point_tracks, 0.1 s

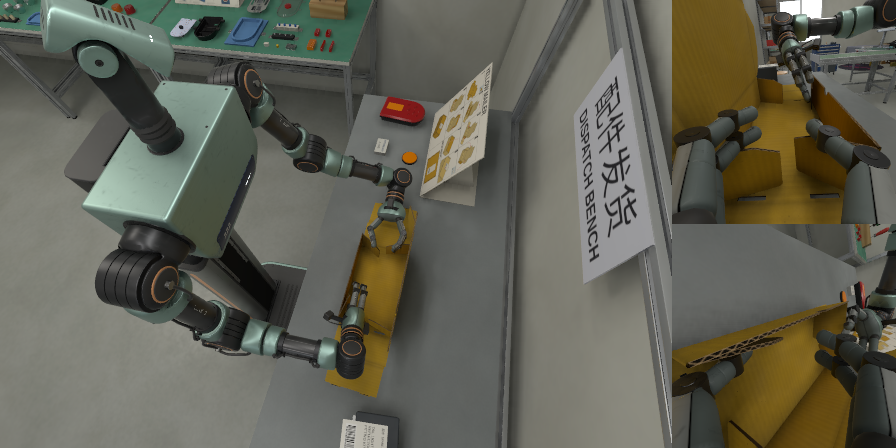R 55 222 1030, 8 -44 90, 30 -84 -44, 66, tips 0 -42 146, 12 41 146, -12 41 147. L 152 66 1077, -26 91 -33, -93 -16 32, 48, tips 0 32 145, 12 -35 146, -12 -31 146. Base. Camera 1076, -9 -47 -88
0: (351.7, 324.2, 0.923)
1: (348.6, 306.8, 1.049)
2: (358.0, 285.4, 1.011)
3: (0.000, -0.042, 0.146)
4: (0.012, 0.041, 0.146)
5: (-0.012, 0.041, 0.147)
10: (391.1, 209.8, 1.116)
11: (372.7, 241.9, 1.087)
12: (393.7, 245.7, 1.066)
13: (0.000, 0.032, 0.145)
14: (0.012, -0.035, 0.146)
15: (-0.012, -0.031, 0.146)
base: (0.000, 0.000, 0.000)

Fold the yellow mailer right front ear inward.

0: (353.6, 329.1, 0.917)
1: (351.6, 310.7, 1.043)
2: (361.8, 290.0, 1.004)
3: (0.000, -0.041, 0.145)
10: (390.7, 210.8, 1.126)
11: (371.6, 242.4, 1.098)
12: (394.2, 246.7, 1.076)
13: (0.000, 0.036, 0.146)
14: (0.012, -0.034, 0.146)
15: (-0.012, -0.035, 0.147)
